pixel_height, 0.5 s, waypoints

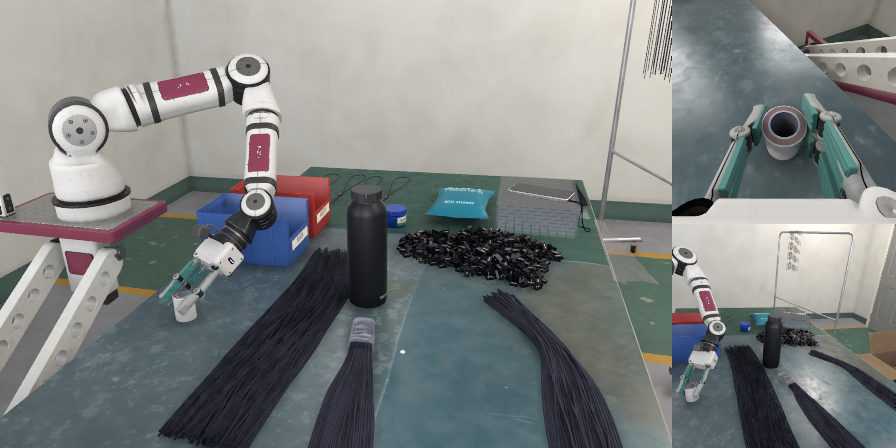R -327 533 973, -61 55 -57, -69 -1 73, 38. Camera 575, -1 36 93, 100 3 0

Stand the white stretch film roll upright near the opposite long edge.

R178301040500500500533
